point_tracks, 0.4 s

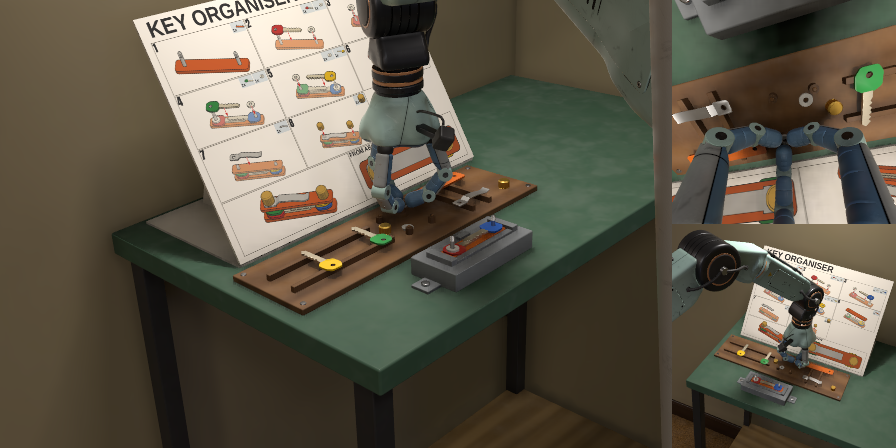R 82 -23 1162, 6 90 44, -100 6 2, 8, tips 0 -11 133, 11 6 134, -11 6 134. Base. Camera 495, -6 -90 -43
0: (398.0, 112.3, 1.110)
1: (412.6, 204.0, 1.162)
2: (389.8, 205.4, 1.163)
3: (0.000, -0.011, 0.133)
4: (0.011, 0.006, 0.134)
5: (-0.011, 0.006, 0.134)
base: (0.000, 0.000, 0.000)

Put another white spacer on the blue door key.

0: (398.7, 100.6, 1.102)
1: (410.1, 193.7, 1.154)
2: (393.8, 194.6, 1.154)
3: (0.000, -0.009, 0.131)
4: (0.008, 0.005, 0.130)
5: (-0.007, 0.004, 0.130)
